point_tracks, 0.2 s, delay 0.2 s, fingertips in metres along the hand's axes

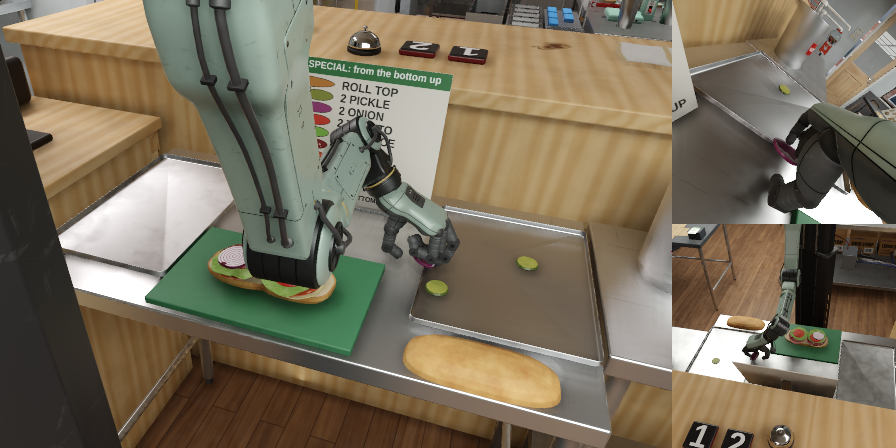R 154 66 1007, -1 84 54, 95 17 -25, 36, tips 20 18 137, 20 95 138, 8 53 89, -13 49 80. Base. Camera 609, 4 -84 -54
0: (422.7, 203.0, 0.943)
1: (401.8, 255.1, 1.014)
2: (431.4, 260.6, 1.000)
3 thumb: (0.020, 0.018, 0.137)
4 index: (0.020, 0.095, 0.138)
5 middle: (0.008, 0.053, 0.089)
6 ring: (-0.013, 0.049, 0.080)
base: (0.000, 0.000, 0.000)

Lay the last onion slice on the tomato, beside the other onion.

0: (424.0, 204.9, 0.943)
1: (405.6, 257.4, 1.014)
2: (431.3, 262.0, 1.001)
3 thumb: (0.022, 0.023, 0.129)
4 index: (0.022, 0.090, 0.130)
base: (0.000, 0.000, 0.001)
